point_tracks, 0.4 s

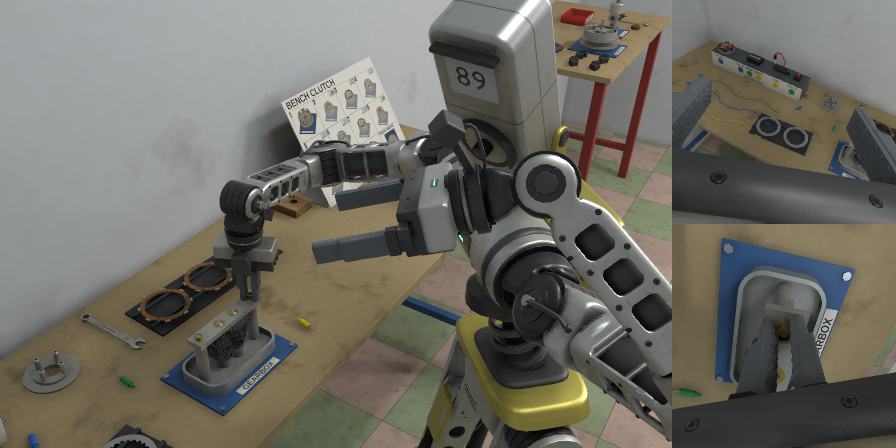R -165 133 1339, 1 84 54, 99 8 -13, 12. L 2 0 718, -94 17 28, 18 -44 88, 110. Base. Camera 956, -1 -84 -54
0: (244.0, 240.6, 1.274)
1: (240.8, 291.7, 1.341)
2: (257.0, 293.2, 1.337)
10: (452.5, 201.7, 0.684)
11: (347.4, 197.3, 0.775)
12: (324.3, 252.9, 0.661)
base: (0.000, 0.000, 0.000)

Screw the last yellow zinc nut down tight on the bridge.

0: (243.9, 240.5, 1.274)
1: (236.9, 291.3, 1.342)
2: (260.7, 293.6, 1.335)
10: (452.5, 201.7, 0.684)
11: (347.4, 197.3, 0.775)
12: (324.3, 252.8, 0.661)
